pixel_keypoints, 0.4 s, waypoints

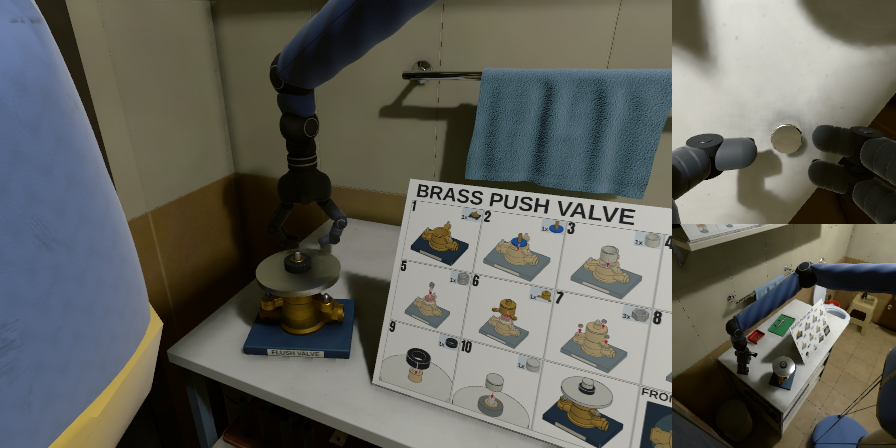R -59 47 955, 5 91 42, -100 6 -2, 40, tips 0 -32 159, 15 30 160, -15 30 160. Camera 1276, -4 -91 -42

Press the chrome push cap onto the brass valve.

R468474514487546513458550513t500500500i500501500m500500500
